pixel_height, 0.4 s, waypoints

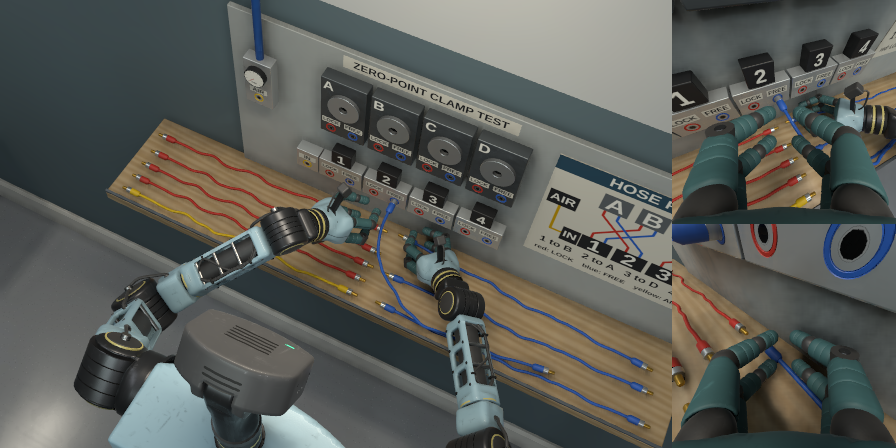R 210 1532 914, -25 40 88, 96 0 28, 11, tips 19 -13 131, 19 14 131, -19 16 131, -19 -16 131. L 85 1384 886, 67 54 52, 62 0 -79, 16, tips 19 17 131, 19 -16 131, -19 -16 131, -19 17 131. Base. Camera 1559, 2 85 53, 100 -2 0

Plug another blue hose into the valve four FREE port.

R420241024499500501489t500507500i500493500m500494500r500507500 L364213175500500500501t500500501i500499501m500499501r500500500 B500500500
